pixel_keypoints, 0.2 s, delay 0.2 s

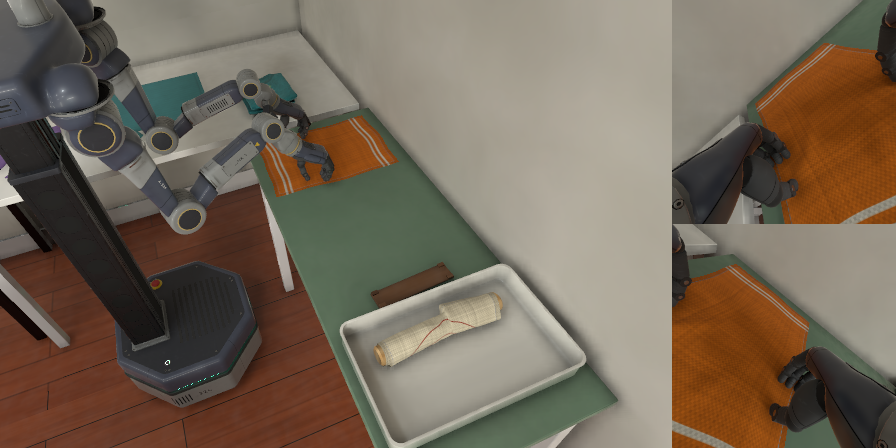R -61 -147 1343, 6 68 73, 94 -28 18, 31, tips 15 23 125, 21 68 125, 4 68 125, -13 68 122, -27 71 110. L -131 -289 1483, 6 69 72, -94 28 -19, 30, tips 14 -23 125, 21 -69 125, 4 -69 125, -13 -68 122, -27 -71 109. Base. Camera 1681, -6 -69 -72

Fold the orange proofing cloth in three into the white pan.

R475378502473429503485425501t500508500i500493500m500492500r500493500l500493500 L455321502454370503465366501t500492500i500507500m500508500r500507500l500507500 B500500500
